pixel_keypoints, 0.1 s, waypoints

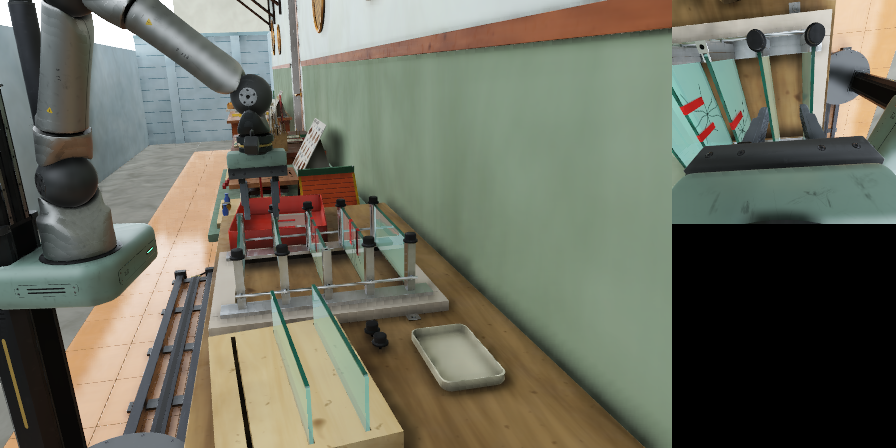R -148 -24 990, 4 95 29, -98 9 -15, 44. Base. Camera 1253, -4 -95 -30

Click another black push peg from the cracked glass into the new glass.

R436382566455465563425469563 B500500500
